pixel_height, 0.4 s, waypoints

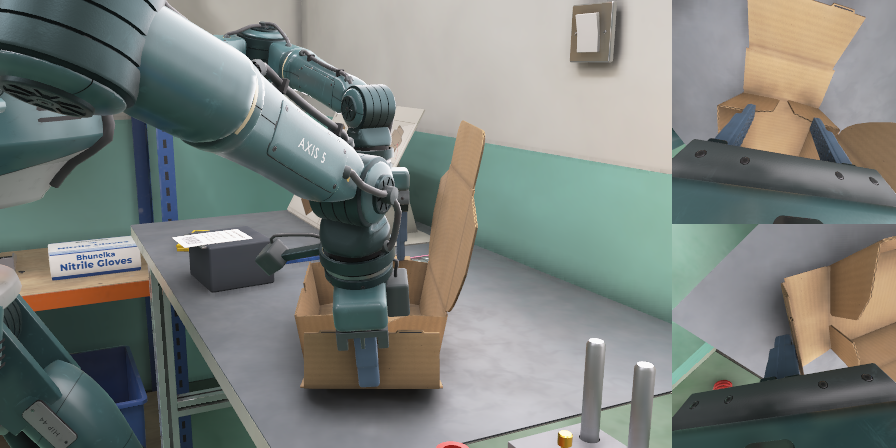R 29 308 674, 8 96 27, 3 -27 96, 0. L 46 272 1008, 1 100 -1, 100 -1 -4, 77. Base. Camera 358, 0 22 97, 100 1 0

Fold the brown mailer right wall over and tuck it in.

R372322091499504485512 L366261070500500500493 B500500500
